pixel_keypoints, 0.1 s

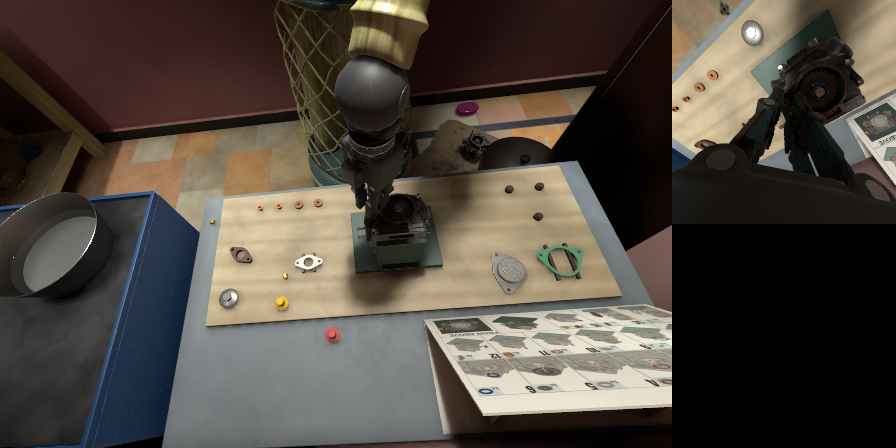R 66 -46 578, 10 48 87, 65 63 -42, 13. Camera 670, -10 -47 -87

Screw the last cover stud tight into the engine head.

R538398495529459491546466500
